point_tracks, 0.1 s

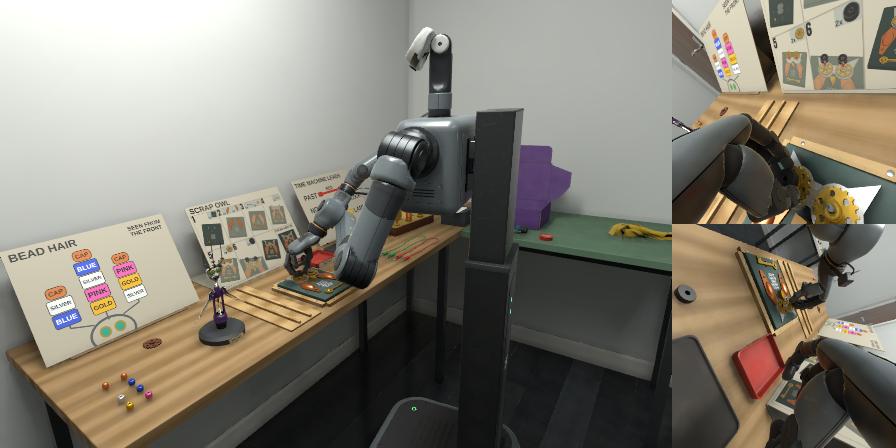R -14 3 1652, -35 82 44, -41 29 -86, 29, tips 17 15 108, 27 77 109, 6 44 74, -13 40 67. L -119 152 1367, 3 96 29, 95 -12 30, 18, tips 17 -30 123, 25 -64 124, 6 -64 124, -13 -40 61. Base. Camera 1378, -4 -96 -28
0: (342.4, 197.9, 1.598)
1: (334.0, 221.9, 1.673)
2: (328.9, 225.5, 1.631)
3: (0.017, 0.015, 0.108)
4: (0.027, 0.077, 0.109)
5: (0.006, 0.044, 0.074)
6: (-0.013, 0.040, 0.067)
10: (296.9, 234.6, 1.332)
11: (304.4, 268.5, 1.373)
12: (293.2, 270.3, 1.361)
13: (0.017, -0.030, 0.123)
14: (0.025, -0.064, 0.124)
15: (0.006, -0.064, 0.124)
16: (-0.013, -0.040, 0.061)
base: (0.000, 0.000, 0.000)

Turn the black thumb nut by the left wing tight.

0: (342.3, 197.8, 1.597)
1: (333.9, 221.8, 1.671)
2: (328.8, 225.4, 1.629)
4: (0.026, 0.077, 0.109)
5: (0.006, 0.043, 0.074)
6: (-0.013, 0.041, 0.066)
10: (296.8, 234.9, 1.330)
11: (302.0, 269.8, 1.363)
12: (295.2, 269.5, 1.367)
13: (0.018, -0.041, 0.120)
14: (0.024, -0.059, 0.123)
15: (0.006, -0.059, 0.122)
16: (-0.013, -0.040, 0.059)
